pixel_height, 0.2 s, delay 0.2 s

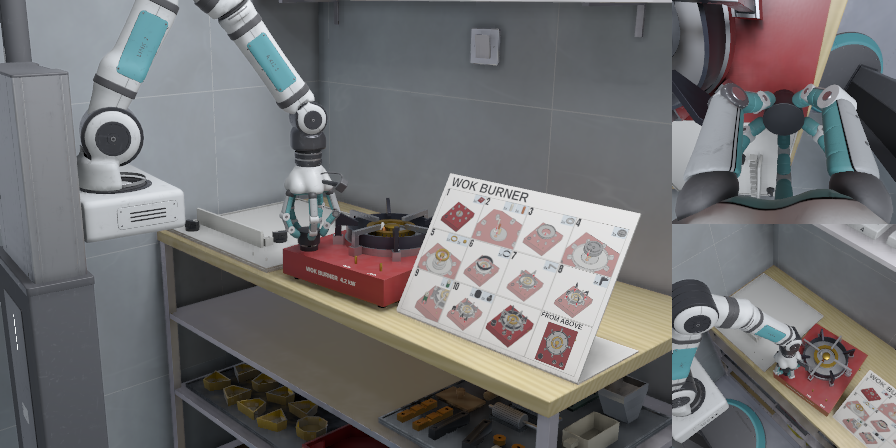R -63 512 1734, -1 100 1, -100 -1 9, 45, tips 0 -30 146, 28 -10 146, 18 25 146, -19 25 146, -29 -10 146. Base. Camera 626, 0 28 96, 100 1 0

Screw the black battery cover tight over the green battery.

R308233105500500499485t500509497i488504494m492489495r508488495l513505495 B500500500
